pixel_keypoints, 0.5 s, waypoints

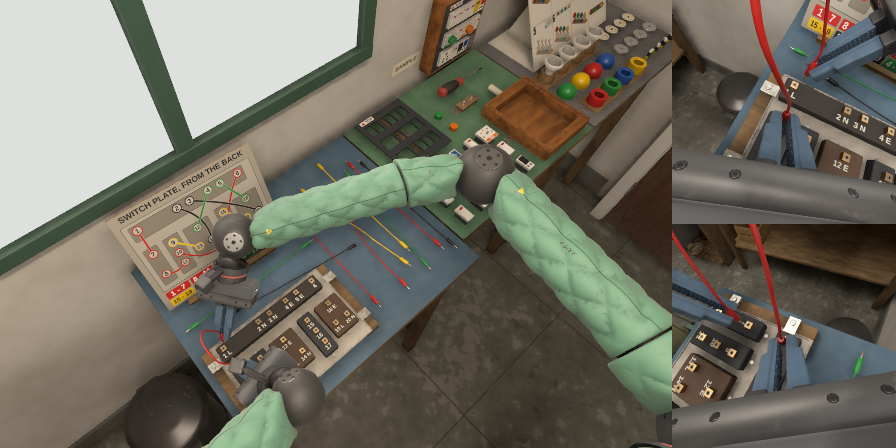R -231 222 951, -17 96 24, -98 -20 10, 7. L -181 284 913, -58 3 82, 57 -70 43, 7. Base. Camera 1028, 2 -52 -86

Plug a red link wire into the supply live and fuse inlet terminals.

R390587498389669499379667498 L436738507408711501402724504 B500500500
